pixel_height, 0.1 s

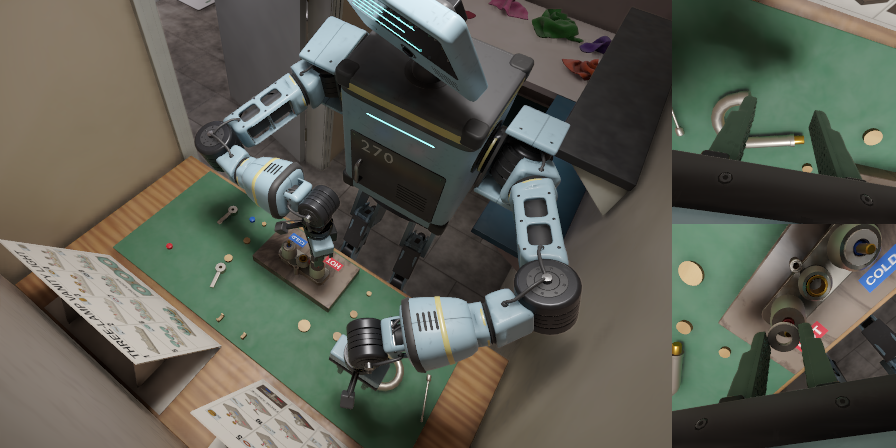R 14 909 544, 0 100 -1, -31 1 95, 28. L 104 915 249, -1 100 0, -84 0 54, 50. Base. Camera 1058, 6 81 58, 100 -7 0

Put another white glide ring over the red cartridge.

R317256141501499500494 L352375143 B500500500
